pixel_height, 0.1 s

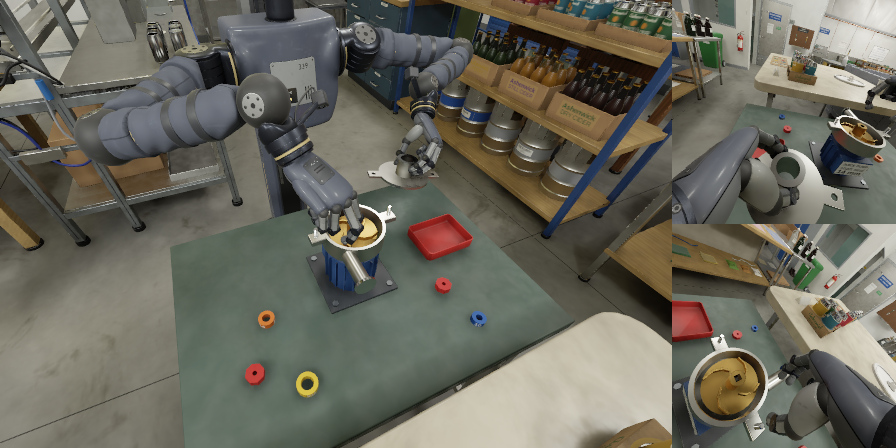R -3 380 369, 0 100 -1, 82 -1 -58, 48, tips 15 15 125, 24 78 125, 6 78 125, -10 40 66, -22 39 59. L 178 437 635, -57 66 -49, -65 0 76, 34, tips 13 -18 124, 23 -66 125, 7 -68 126, -10 -43 56, -22 -42 51. Camera 591, 1 71 70, 100 -1 0

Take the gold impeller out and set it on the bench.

R347206225501497501500t499500500i500500500m500500500r500500500l500500500 L403180104500504500485t505467490i498515495m499517493r500501500l500500500
